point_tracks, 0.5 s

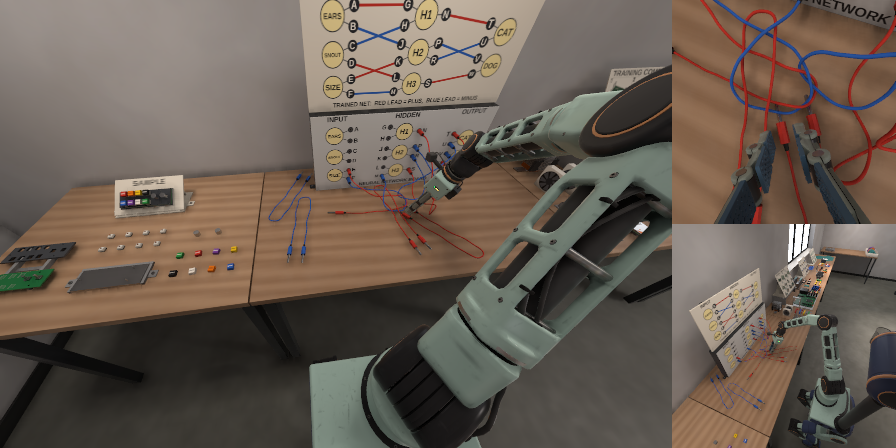R 271 -59 782, -28 43 86, 69 -53 49, 26. Base. Head -7 47. Camera 592, 0 -68 -73
0: (435.7, 186.4, 0.679)
1: (409.2, 209.2, 0.771)
2: (416.1, 202.8, 0.793)
base: (0.000, 0.000, 0.000)
head: (-0.127, 0.825)

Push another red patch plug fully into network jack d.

0: (432.6, 192.9, 0.695)
1: (407.5, 213.8, 0.788)
2: (413.3, 208.5, 0.807)
head: (-0.127, 0.824)
